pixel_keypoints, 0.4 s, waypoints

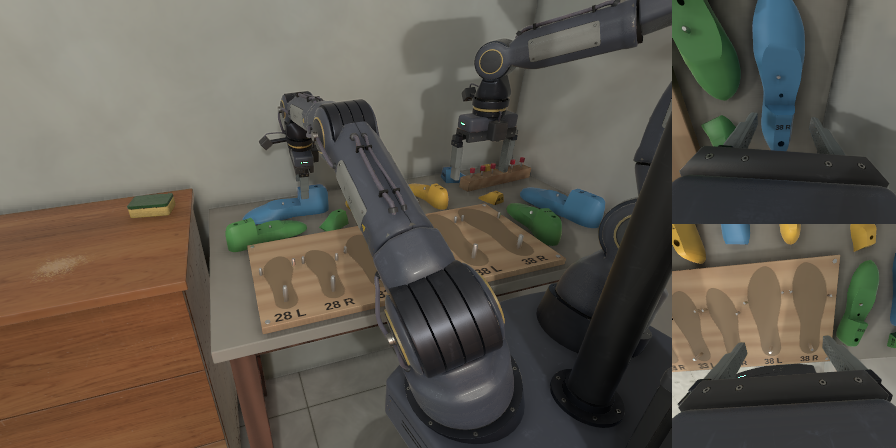R 314 -118 840, 3 87 49, 96 -17 24, 110. L -93 -105 1051, -2 76 65, -24 -64 73, 75. Base. Camera 499, -3 -87 -49

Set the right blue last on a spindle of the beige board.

R650335500 L465415528 B500500500
